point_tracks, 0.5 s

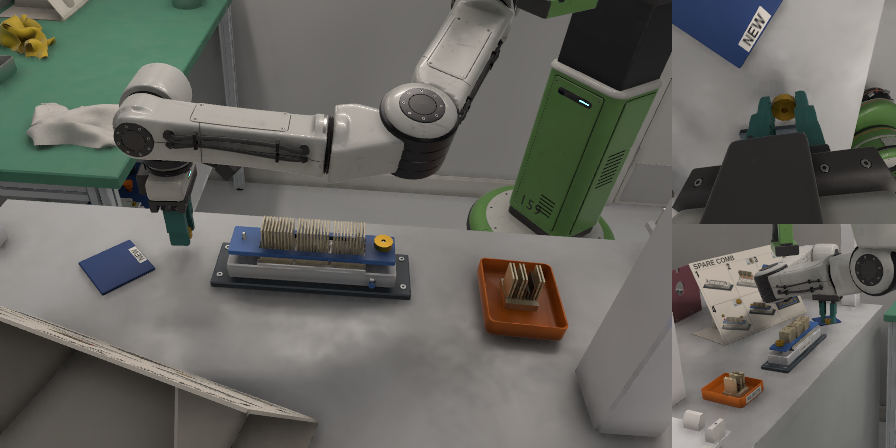R -239 10 842, -4 76 65, -2 -65 76, 25. Base. Camera 608, 4 -76 -65
0: (169.2, 165.2, 0.765)
1: (178.2, 239.2, 0.825)
2: (184.0, 220.1, 0.860)
base: (0.000, 0.000, 0.000)

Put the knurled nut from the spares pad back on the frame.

0: (197.3, 137.9, 0.717)
1: (211.3, 211.9, 0.789)
2: (202.8, 205.8, 0.799)
